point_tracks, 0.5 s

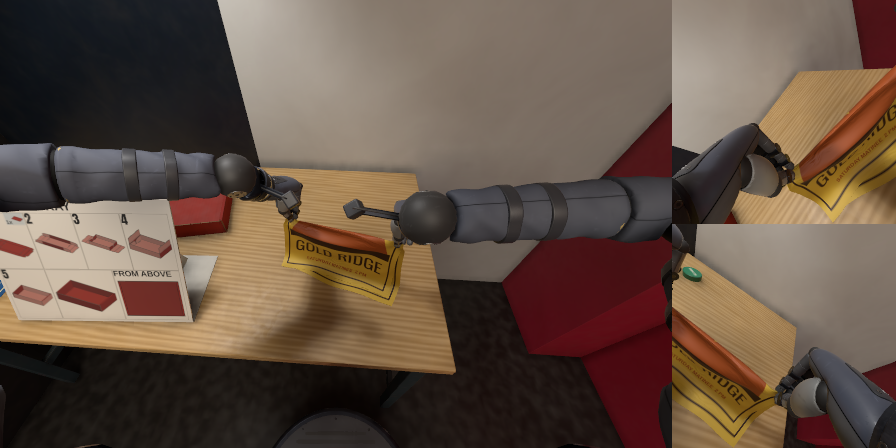R 131 33 572, 1 63 78, 22 -76 61, 0, tips 13 39 125, 18 52 126, 2 48 126, -12 47 122, -27 49 109. L -107 -23 656, 1 64 77, -49 68 -55, 0, tips 15 -38 124, 20 -50 125, 3 -45 125, -13 -47 122, -28 -49 109. Base. Head 0 49. Camera 1439, 0 -66 -75
0: (407.3, 199.3, 0.479)
1: (395.8, 242.2, 0.566)
2: (396.6, 234.8, 0.578)
3: (0.013, 0.039, 0.125)
4: (0.018, 0.052, 0.126)
5: (0.002, 0.048, 0.126)
6: (-0.012, 0.047, 0.122)
7: (-0.027, 0.049, 0.109)
10: (283.9, 176.2, 0.564)
11: (289.4, 216.5, 0.651)
12: (294.1, 211.2, 0.662)
13: (0.015, -0.038, 0.124)
14: (0.020, -0.050, 0.125)
15: (0.003, -0.045, 0.125)
16: (-0.013, -0.047, 0.122)
17: (-0.028, -0.049, 0.109)
base: (0.000, 0.000, 0.000)
head: (-0.001, 0.852)

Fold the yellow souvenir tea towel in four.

0: (408.2, 198.7, 0.548)
1: (397.8, 236.7, 0.636)
2: (398.4, 230.2, 0.648)
3: (0.018, 0.071, 0.111)
4: (0.020, 0.035, 0.119)
5: (0.005, 0.039, 0.121)
6: (-0.012, 0.048, 0.122)
10: (296.2, 181.0, 0.629)
11: (300.1, 216.8, 0.717)
12: (303.9, 211.8, 0.728)
13: (0.018, -0.066, 0.111)
14: (0.019, -0.033, 0.118)
15: (0.005, -0.039, 0.121)
head: (-0.001, 0.855)
